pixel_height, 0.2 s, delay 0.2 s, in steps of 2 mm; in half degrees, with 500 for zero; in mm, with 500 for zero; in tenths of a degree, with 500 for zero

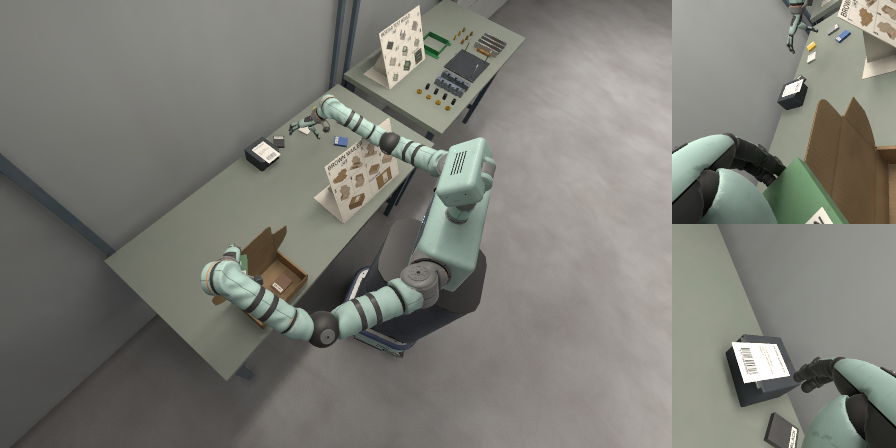R -18 1075 1034, 0 100 0, -99 0 12, 81, tips 12 -23 96, 18 102 96, 4 102 97. L -182 897 341, 0 100 0, 19 0 -98, 65, tips 13 1 105, 18 -77 106, 3 -77 105. Base. Camera 2045, 10 87 48, 99 -11 0

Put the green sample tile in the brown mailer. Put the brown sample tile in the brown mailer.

R304135485t500499500i500499501 L237265574500500500485t501486501i500507501m500506500 B500493500
